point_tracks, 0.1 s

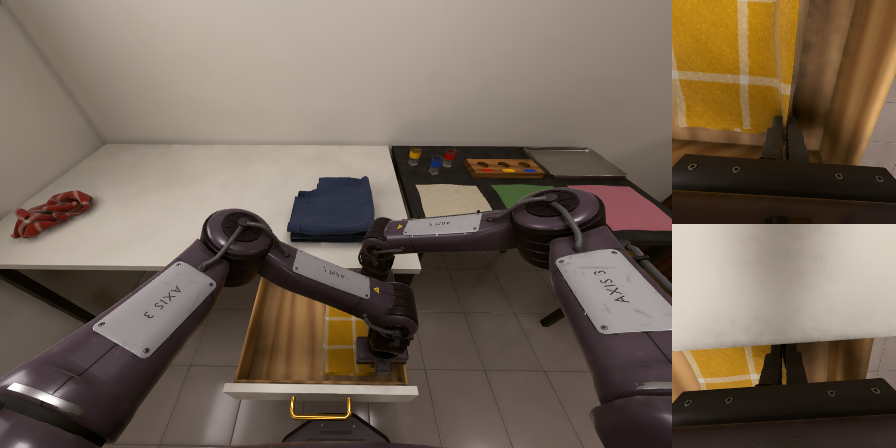R 101 228 739, 0 69 72, 100 0 0, 5. L 102 354 617, 0 69 72, 100 1 0, 4. Base. Head 0 46. Camera 1405, 0 -69 -72
0: (372.6, 276.3, 0.653)
1: (364.0, 297.1, 0.739)
2: (372.1, 297.2, 0.739)
10: (381.2, 346.2, 0.531)
11: (379.3, 361.3, 0.617)
12: (369.9, 361.2, 0.617)
base: (0.000, 0.000, 0.000)
head: (0.001, 0.799)

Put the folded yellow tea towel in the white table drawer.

0: (372.4, 276.2, 0.652)
1: (361.5, 297.1, 0.739)
2: (374.5, 297.1, 0.739)
10: (380.6, 345.6, 0.531)
11: (379.0, 360.8, 0.617)
12: (369.3, 360.7, 0.618)
head: (0.001, 0.800)
